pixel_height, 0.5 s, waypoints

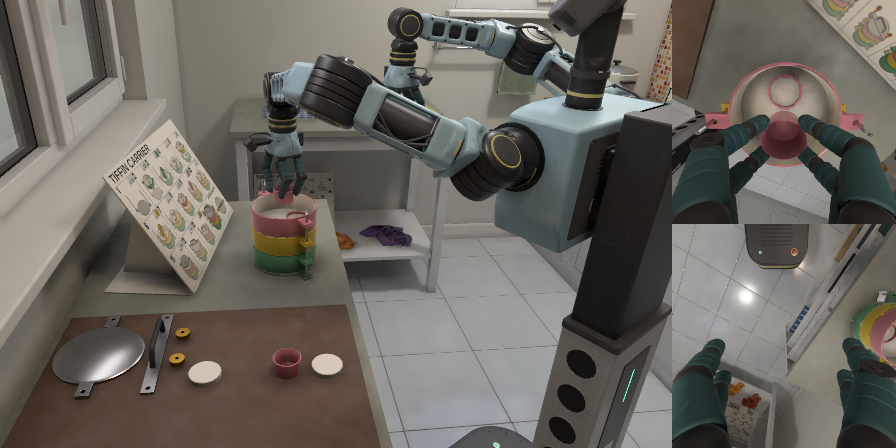R 158 334 1255, 0 100 0, -79 0 -61, 112, tips 19 -66 131, 19 66 131, -19 66 131, -19 -66 131. L -106 451 1098, 0 100 0, -58 0 81, 26, tips 19 21 130, 19 -21 130, -19 -22 130, -19 22 131. Base. Camera 636, 1 44 90, 100 -2 0

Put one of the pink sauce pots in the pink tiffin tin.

R397120302 L271198166500500500485t499493498i500512496m500512496r500487496 B500500500
